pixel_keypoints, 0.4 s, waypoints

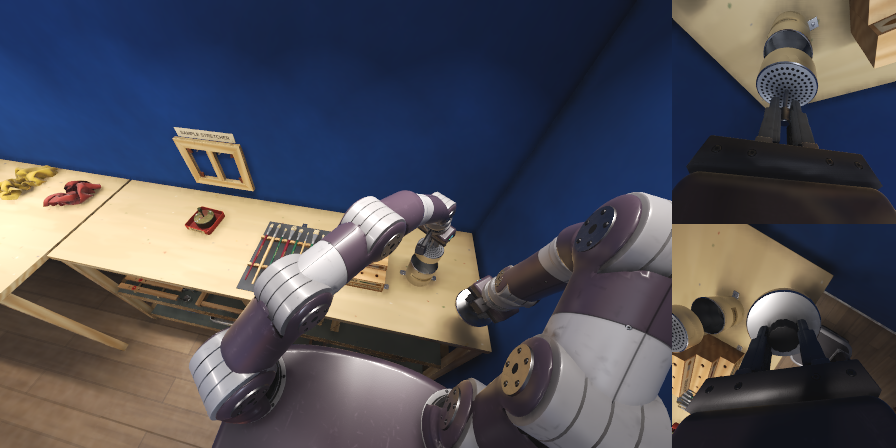R 386 223 684, 14 46 88, 44 77 -47, 38. L 317 53 806, 30 41 86, -64 -58 50, 15. Base. Head 12 50. Camera 1643, 0 -64 -77

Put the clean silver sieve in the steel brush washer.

R658607500637615487642625513 L595517558591533546597539556 B500500500
